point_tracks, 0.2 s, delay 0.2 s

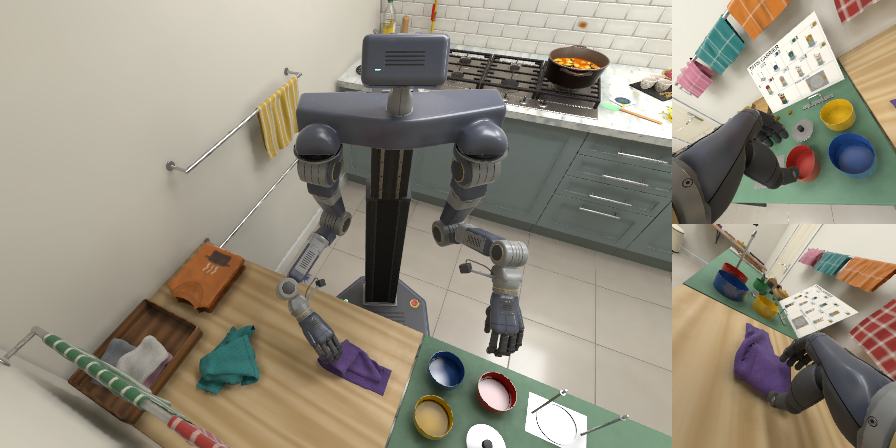R -13 394 1073, 31 82 48, 57 24 -78, 50, tips 15 14 124, 21 79 126, 4 79 125, -12 80 121, -28 82 109. L 407 305 897, 2 78 62, 16 -61 77, 47, tips 15 -16 125, 21 -78 125, 4 -78 125, -13 -78 122, -28 -80 109. Base. Camera 1899, -6 -66 -75
0: (318.3, 321.4, 1.016)
1: (324.8, 341.7, 1.101)
2: (337.2, 353.3, 1.046)
3: (0.015, 0.014, 0.124)
4: (0.021, 0.079, 0.126)
5: (0.004, 0.079, 0.125)
6: (-0.012, 0.080, 0.121)
7: (-0.028, 0.082, 0.109)
10: (501.6, 309.9, 0.823)
11: (486.5, 327.4, 0.923)
12: (491.4, 349.7, 0.871)
13: (0.015, -0.016, 0.125)
14: (0.021, -0.078, 0.125)
15: (0.004, -0.078, 0.125)
16: (-0.013, -0.078, 0.122)
17: (-0.028, -0.080, 0.109)
base: (0.000, 0.000, 0.000)

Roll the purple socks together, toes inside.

0: (318.5, 322.6, 1.027)
1: (325.4, 343.3, 1.109)
2: (337.3, 354.6, 1.054)
7: (-0.028, 0.081, 0.109)
10: (501.6, 309.9, 0.823)
11: (486.5, 327.5, 0.923)
12: (491.4, 349.7, 0.871)
13: (0.015, -0.015, 0.124)
16: (-0.012, -0.078, 0.121)
